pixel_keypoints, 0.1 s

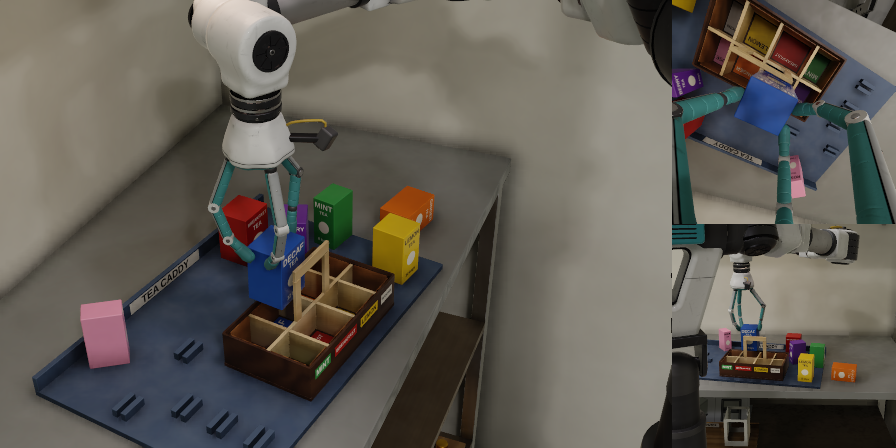R -92 38 1214, 0 83 56, -52 47 -71, 49, tips 0 -59 199, 14 8 200, -15 9 199. Base. Camera 869, 0 -83 -55

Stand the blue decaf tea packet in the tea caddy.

R425431501442535496418567505t500507500i500497500m501495499 B500500500
